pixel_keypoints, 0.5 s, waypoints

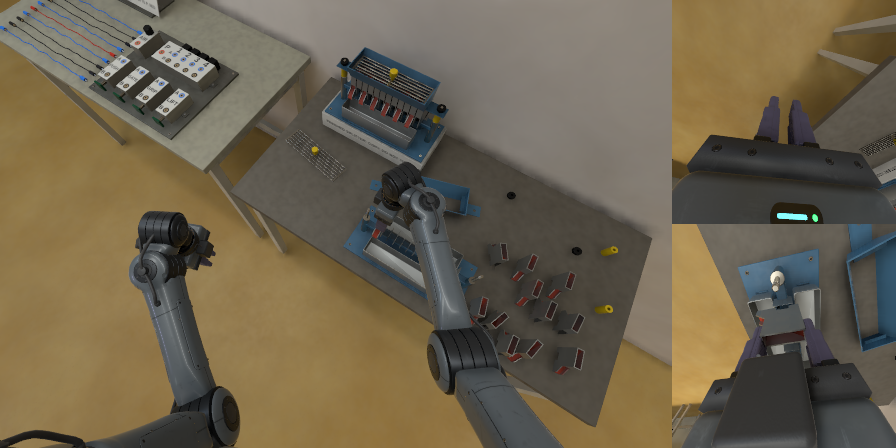R 142 -15 849, 0 36 93, 55 -78 30, 54. L -332 87 782, 0 37 93, 17 -92 36, 17. Base. Camera 966, 0 -36 -93

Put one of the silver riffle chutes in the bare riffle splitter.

R555469535543509532554483528 B500500500
